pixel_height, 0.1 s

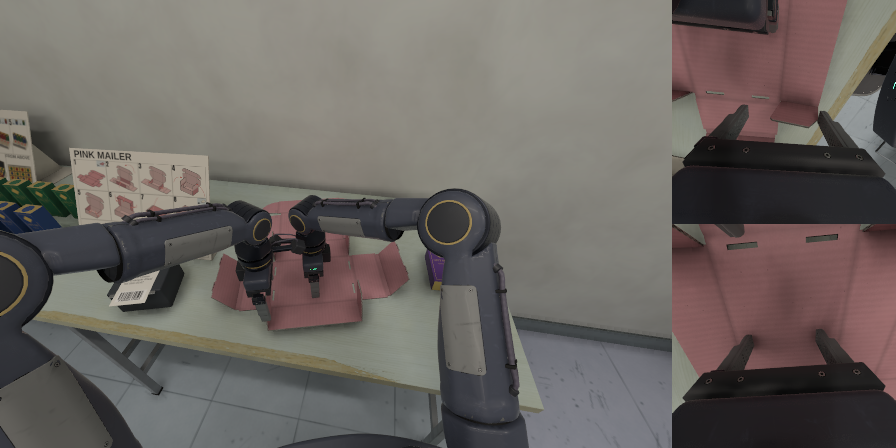R -59 596 460, 0 100 0, -12 0 99, 90. L -162 544 370, 0 100 -1, 12 -1 -99, 101. Base. Camera 611, 0 66 75, 100 0 0

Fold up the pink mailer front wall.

R313277014500500500501 L267297062500500500494 B500500500
